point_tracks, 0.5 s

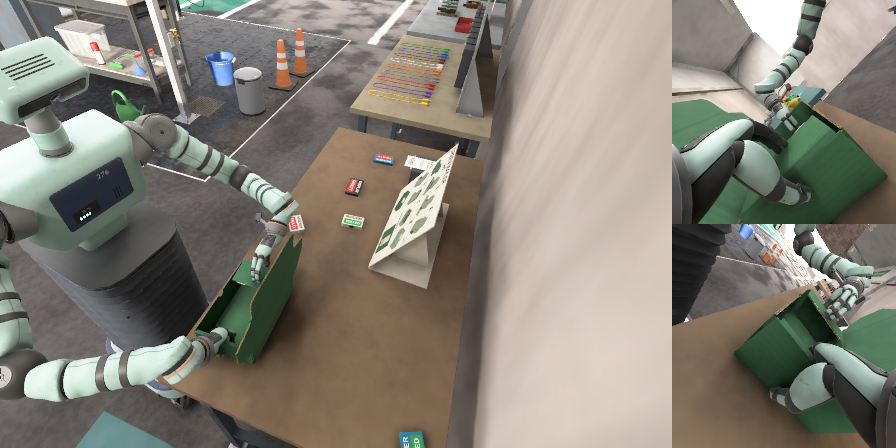R -290 327 892, 5 69 72, 37 -69 63, 4, tips 13 32 104, 18 47 104, 3 50 102. L -215 140 991, -15 92 37, 24 -33 91, 57, tips 13 -4 105, 18 -74 106, 3 -75 105. Base. Camera 1695, 4 -69 -72
0: (208.4, 327.5, 0.806)
1: (220.4, 353.6, 0.885)
2: (225.7, 345.2, 0.900)
3: (0.013, 0.032, 0.104)
4: (0.018, 0.047, 0.104)
5: (0.003, 0.050, 0.102)
10: (263.3, 233.7, 0.947)
11: (266.0, 265.6, 1.027)
12: (254.2, 277.8, 0.956)
13: (0.013, -0.004, 0.105)
14: (0.018, -0.074, 0.106)
15: (0.003, -0.075, 0.105)
base: (0.000, 0.000, 0.000)

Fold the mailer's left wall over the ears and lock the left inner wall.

0: (209.4, 330.6, 0.815)
1: (221.4, 355.9, 0.894)
2: (225.8, 348.9, 0.907)
3: (0.017, 0.062, 0.087)
4: (0.016, 0.026, 0.094)
5: (0.004, 0.047, 0.101)
10: (261.1, 238.6, 0.937)
11: (265.8, 266.6, 1.027)
12: (254.4, 281.2, 0.963)
13: (0.013, -0.003, 0.105)
14: (0.018, -0.070, 0.106)
15: (0.003, -0.070, 0.105)
